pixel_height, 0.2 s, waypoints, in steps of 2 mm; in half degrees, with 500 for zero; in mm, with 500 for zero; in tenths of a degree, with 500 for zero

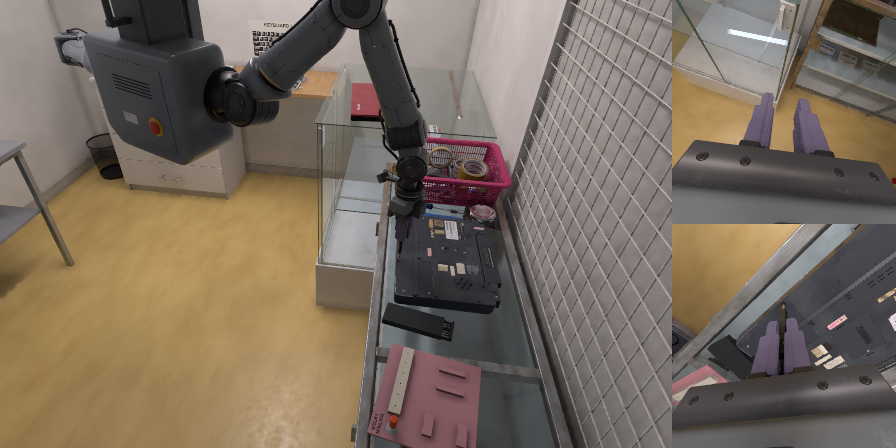R 186 680 858, 0 100 0, 64 0 77, 9. L -383 593 1592, 74 67 3, 4 0 -100, 26. Base. Camera 1758, 1 60 80, 100 -2 0

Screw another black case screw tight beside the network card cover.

R401234538500544500492 L232095582 B500500500
